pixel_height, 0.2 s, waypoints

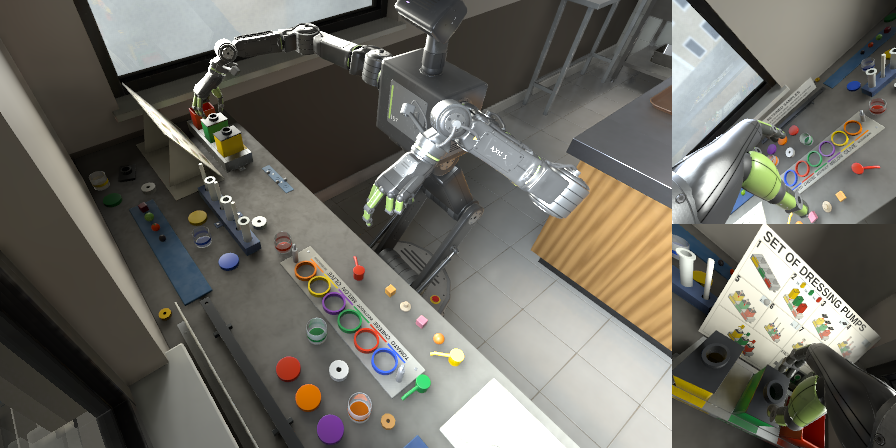R -453 811 1323, 0 100 1, -81 1 -58, 49, tips 15 15 124, 24 79 125, 6 79 126, -10 40 66, -22 39 59. L 119 614 623, 0 100 0, 86 0 51, 96, tips 15 10 124, 23 -102 126, 6 -105 126, -10 -40 67, -21 -39 60. Base. Camera 962, 0 73 68, 100 -1 0

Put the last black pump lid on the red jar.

R211103185500500500501t500499500i500500500m500500500r500500500l500500500 L386214344500508500496t500496500i501503500m500503500r500500500l500500500 B500500500
